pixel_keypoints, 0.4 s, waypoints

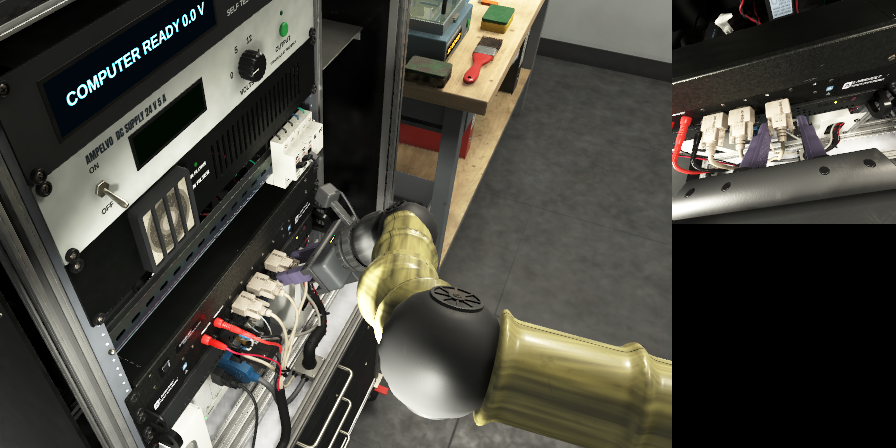R -65 66 928, -70 25 67, 41 -62 67, 37. Camera 966, 0 -72 -69

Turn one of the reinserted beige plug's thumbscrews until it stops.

R514522487449566490465531487
